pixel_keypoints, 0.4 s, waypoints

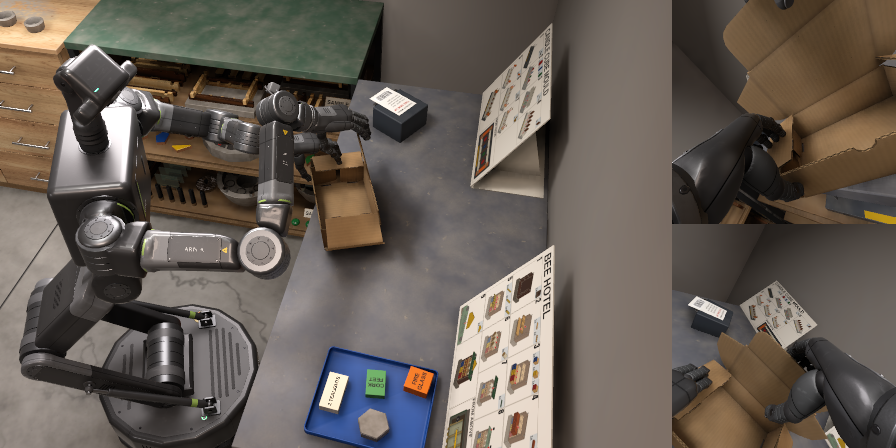R 21 -198 1516, 31 53 79, 86 -52 1, 71, tips 15 4 125, 21 90 125, 4 89 125, -12 90 122, -27 91 108. L -34 -147 1707, 44 55 71, -85 50 14, 75, tips 15 -1 124, 21 -92 125, 4 -91 124, -12 -86 122, -26 -84 111. Base. Camera 1250, -2 -66 -75

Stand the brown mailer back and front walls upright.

R492321500492387500523359501t500500500i500499500m500500500r500500500l500500500 L464376504473433504500407504t500500501i500502500m500502501r500500500l499497498 B500500500
